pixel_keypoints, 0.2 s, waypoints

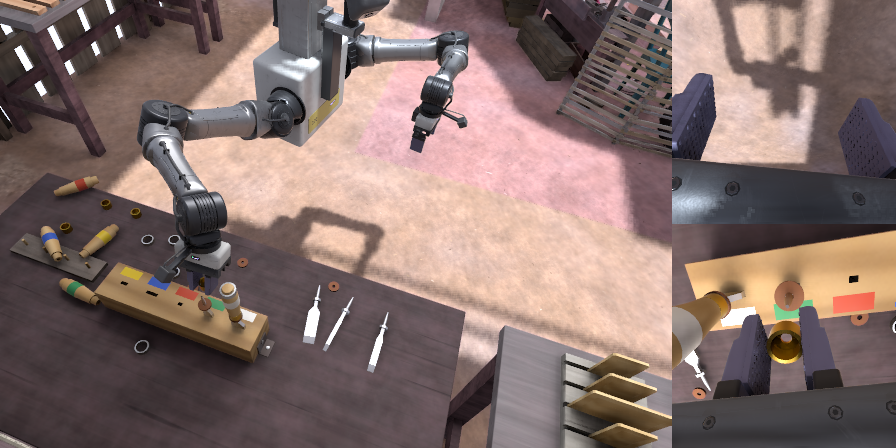R -274 122 880, -15 82 55, -95 -27 14, 25. L 275 -272 1343, -6 61 79, -49 67 -56, 94. Base. Camera 983, 6 -61 -79

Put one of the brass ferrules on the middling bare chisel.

R361524482366597484357592481 L594324500 B500500500
